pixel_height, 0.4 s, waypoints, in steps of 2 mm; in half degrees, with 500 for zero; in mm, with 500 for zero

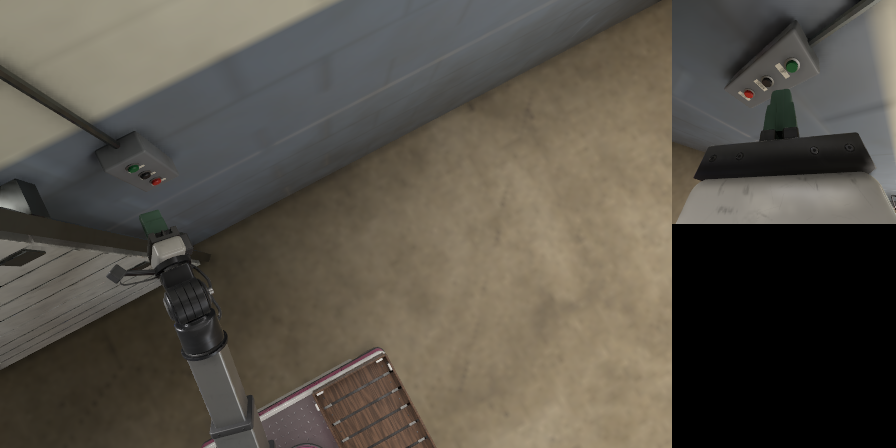R -353 952 120, -48 17 86, 33 -87 36, 0. Camera 2248, 1 99 12, 100 -1 0

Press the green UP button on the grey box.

R147202645
